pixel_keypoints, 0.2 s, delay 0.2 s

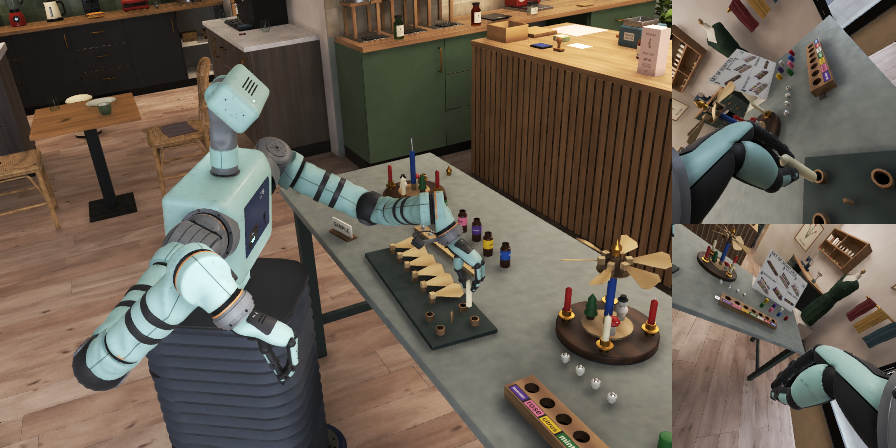R -83 225 941, 10 88 46, 96 4 -29, 0, tips 12 36 104, 18 44 105, 3 41 105. L 311 144 1437, 10 89 45, -82 -19 55, 1, tips 12 -31 104, 17 -51 105, 4 -39 103. Base. Camera 928, -10 -89 -45

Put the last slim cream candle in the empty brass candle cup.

R434621500439716500451718500t500504499i500498499m500499499 L607483487605551486610553489t502490496i499511496m500500500 B500500500
